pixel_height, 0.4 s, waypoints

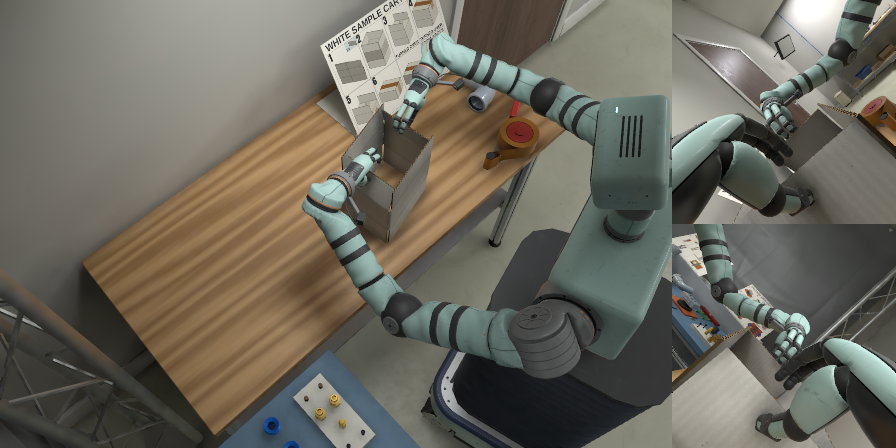R 125 1175 935, -32 82 -48, -45 -57 -68, 37, tips 12 13 104, 18 63 105, 3 63 105. L 43 1176 812, 32 82 48, -45 58 -68, 37, tips 14 -13 104, 18 -63 105, 3 -63 105. Base. Camera 1419, -3 87 49, 100 4 0

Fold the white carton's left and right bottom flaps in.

R397138225500500500497t501504501i500500500m499500500 L377165225500500500496t498496500i500500500m499500500 B500500500
